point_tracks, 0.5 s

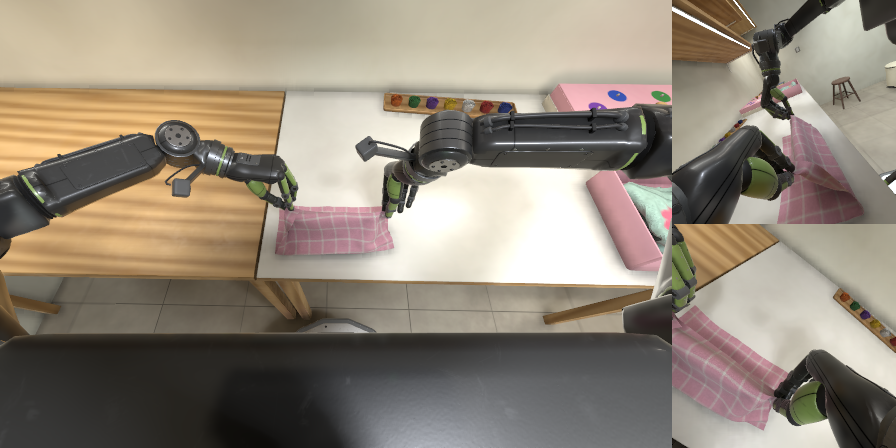R 109 -33 567, -10 75 65, -4 -66 75, 0, tips 14 36 125, 20 49 125, 5 51 126, -13 47 122, -28 49 109. L -102 -42 570, 39 61 69, -92 32 24, 0, tips 14 -39 124, 22 -51 126, 4 -45 123, -13 -47 122, -28 -49 109. Base. Head 0 62. Camera 567, 0 -47 -88
0: (401.5, 155.2, 0.489)
1: (387.7, 210.3, 0.560)
2: (385.9, 204.5, 0.575)
3: (0.014, 0.036, 0.125)
4: (0.020, 0.049, 0.125)
5: (0.005, 0.051, 0.126)
6: (-0.013, 0.047, 0.122)
7: (-0.028, 0.049, 0.109)
10: (253.0, 159.6, 0.487)
11: (282.8, 204.9, 0.573)
12: (291.0, 201.8, 0.568)
13: (0.014, -0.039, 0.124)
14: (0.022, -0.051, 0.126)
15: (0.004, -0.045, 0.123)
16: (-0.013, -0.047, 0.122)
17: (-0.028, -0.049, 0.109)
base: (0.000, 0.000, 0.000)
head: (-0.002, 1.080)

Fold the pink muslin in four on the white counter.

0: (397.1, 155.2, 0.530)
1: (385.1, 207.9, 0.597)
2: (383.5, 202.8, 0.612)
3: (0.017, 0.057, 0.117)
4: (0.020, 0.040, 0.121)
5: (0.005, 0.045, 0.123)
6: (-0.013, 0.048, 0.122)
10: (256.7, 159.1, 0.530)
11: (286.2, 201.5, 0.612)
12: (293.7, 198.2, 0.607)
13: (0.017, -0.057, 0.118)
14: (0.020, -0.039, 0.122)
15: (0.004, -0.044, 0.123)
17: (-0.028, -0.050, 0.109)
